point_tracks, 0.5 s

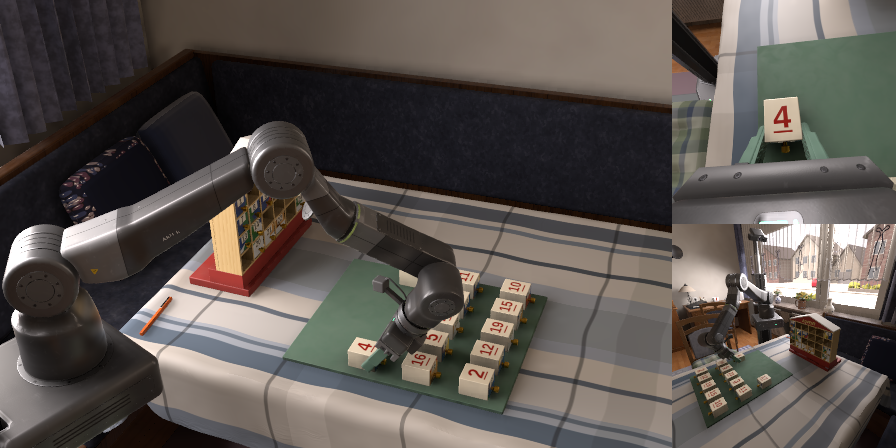R 73 253 1709, -49 60 63, 40 -49 78, 45. Base. Camera 1134, -5 -85 -52
0: (407.6, 322.2, 1.633)
1: (366.9, 365.7, 1.684)
2: (379.5, 345.3, 1.734)
base: (0.000, 0.000, 0.000)

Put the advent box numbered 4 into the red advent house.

0: (407.2, 309.5, 1.619)
1: (366.6, 353.2, 1.671)
2: (378.7, 334.0, 1.719)
